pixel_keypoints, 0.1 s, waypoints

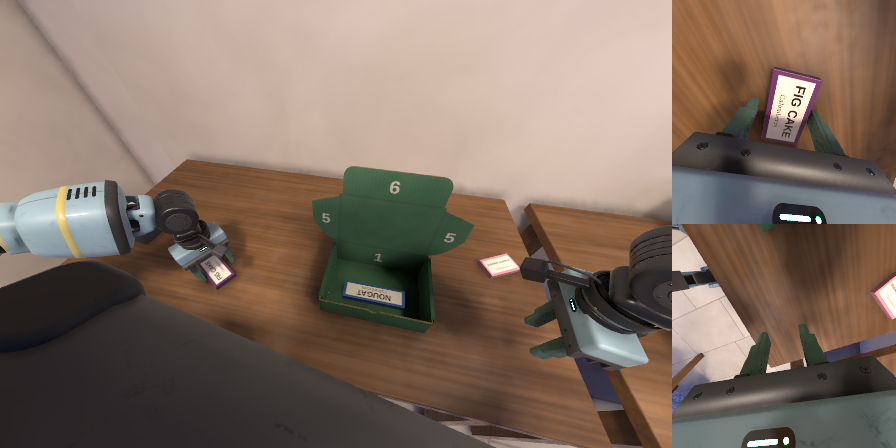R 333 184 368, -1 66 75, 35 -70 63, 40. L -321 116 603, 0 68 74, -68 54 -50, 69. Base. Head 20 48. Camera 542, 0 -67 -74

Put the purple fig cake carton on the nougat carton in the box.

R764623503704694503696639502 L360521500367578503395550497 B500500500 E498500
